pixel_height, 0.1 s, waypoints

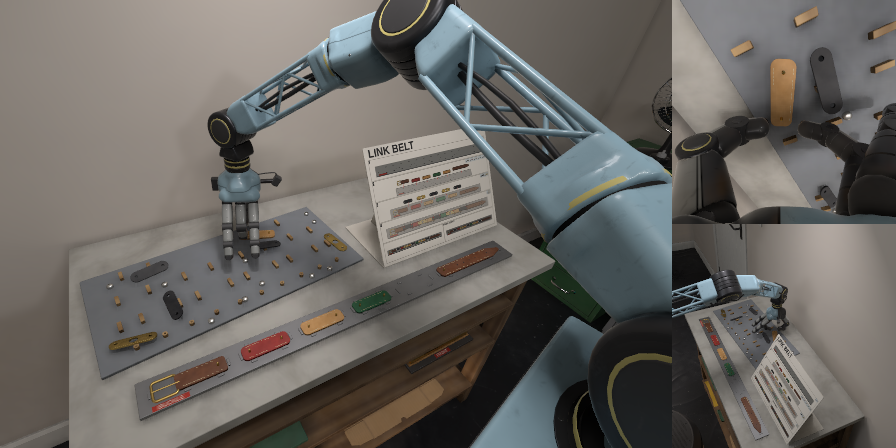R -207 597 775, 1 100 -4, 17 -5 -99, 35, tips 0 -30 158, 30 125 157, 0 28 160, -30 124 157. Camera 633, 3 59 81, 100 -6 0

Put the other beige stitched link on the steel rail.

R244230027500500500501t500500500i500500501m500500500r500500500
